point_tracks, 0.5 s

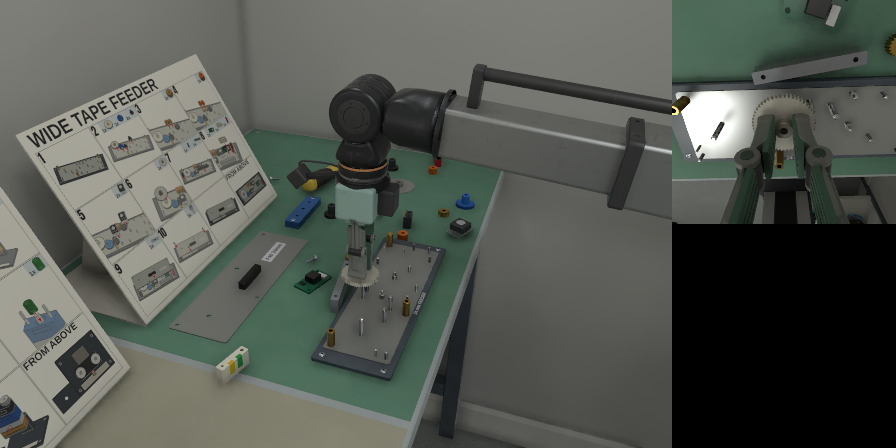R 34 55 877, 0 87 50, 35 -47 81, 14. Base. Camera 561, 0 -87 -50
0: (361.3, 185.9, 0.817)
1: (355.6, 268.6, 0.863)
2: (363.2, 256.1, 0.891)
base: (0.000, 0.000, 0.000)

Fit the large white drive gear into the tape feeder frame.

0: (363.6, 218.9, 0.755)
1: (358.5, 304.2, 0.805)
2: (364.4, 293.7, 0.825)
